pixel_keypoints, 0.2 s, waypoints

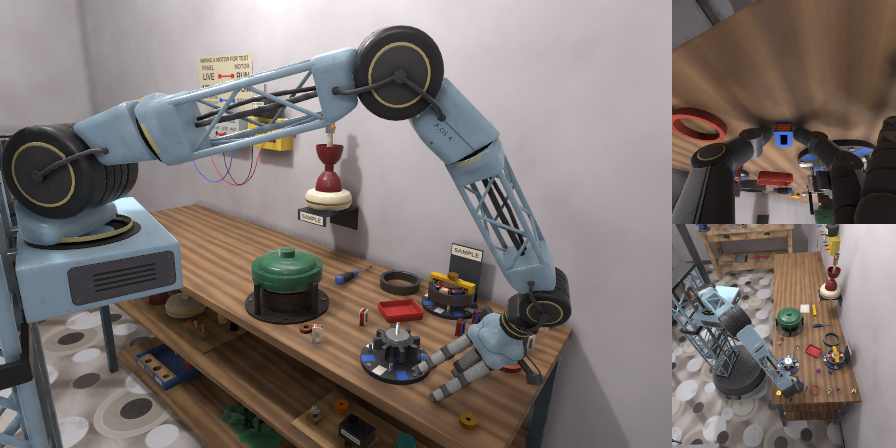R 298 322 896, -24 71 66, -90 9 -42, 27, tips 0 -28 176, 30 124 157, 0 23 178, -30 124 157. Base. Camera 583, 3 -96 -29

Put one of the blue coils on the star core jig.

R659675500637716495627720504t500507498i500500500m500490497r500500500 B501500500
